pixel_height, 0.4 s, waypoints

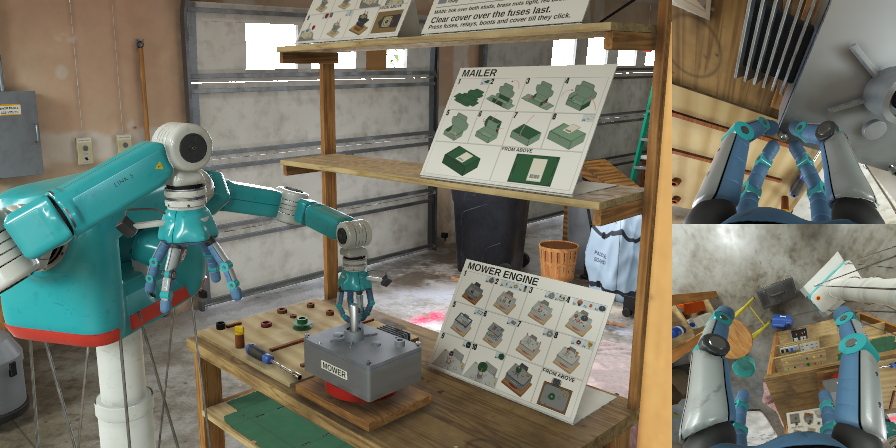R -220 308 981, 1 100 1, 32 -1 95, 126, tips 0 -73 123, 72 0 123, 0 72 123, -72 0 123. L 38 593 1636, 0 100 0, 28 0 -96, 20, tips 0 17 123, 17 0 123, 0 -17 123, -17 0 123. Base. Camera 751, 0 21 98, 100 2 0

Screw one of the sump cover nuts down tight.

R191288443i500500500r500500500 L355316158500496500495t500495500i495500500m500505500r505500500 B500500500
